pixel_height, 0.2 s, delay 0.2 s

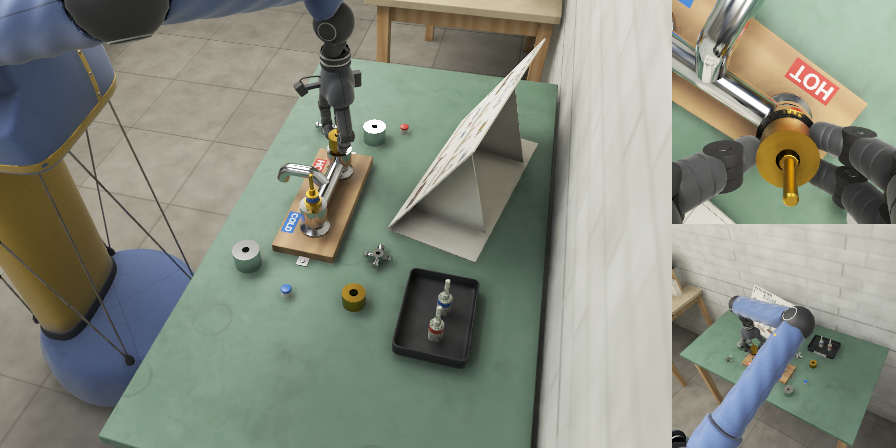R -20 776 1005, 1 100 1, -26 -1 97, 32, tips 0 -27 175, 15 28 177, -15 27 177. Base. Camera 894, -3 72 69, 100 3 0

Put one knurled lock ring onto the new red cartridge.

R337137116500589501485t500525490i500479493m500480494 B500500500
